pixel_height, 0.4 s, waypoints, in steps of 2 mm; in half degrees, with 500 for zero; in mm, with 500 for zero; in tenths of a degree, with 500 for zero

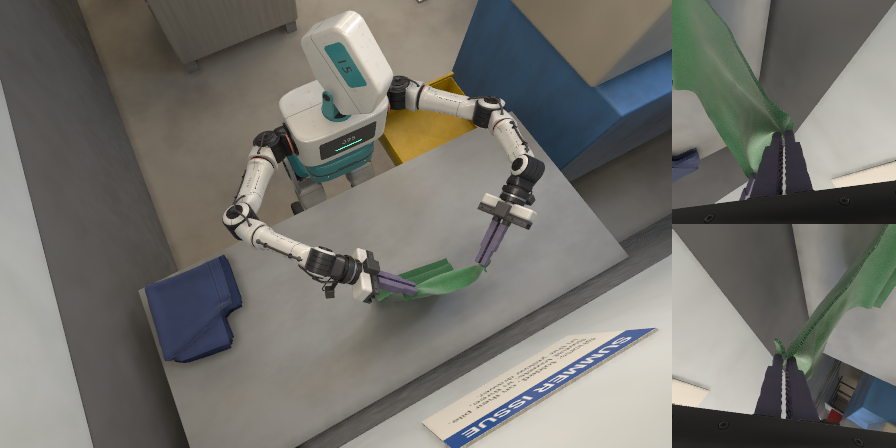R 170 972 164, 87 46 -16, -7 44 89, 6. L 368 978 240, -38 46 -80, 68 -45 -58, 5. Base. Camera 2154, -2 94 33, 100 2 0

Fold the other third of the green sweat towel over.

R414278626482493490502 L491248623482507492502 B500500500
